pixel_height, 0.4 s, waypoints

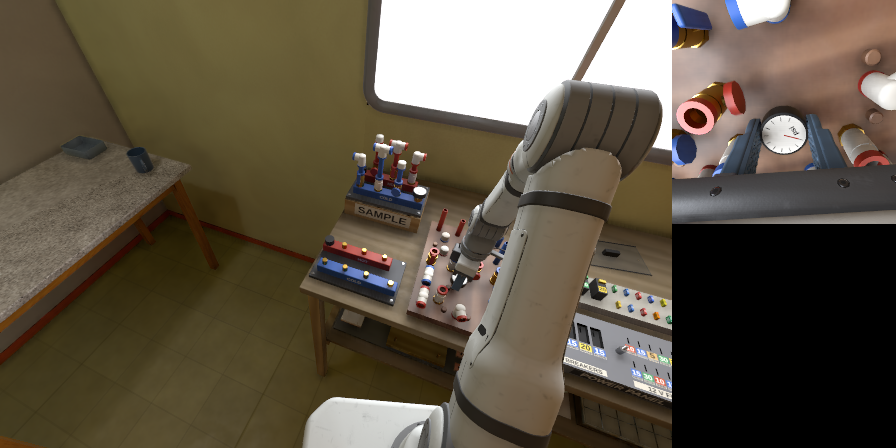R 338 711 477, 0 100 0, -53 0 -85, 41. Base. Camera 743, 0 72 70, 100 0 0

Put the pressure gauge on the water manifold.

R460274053500487500490 B500500499
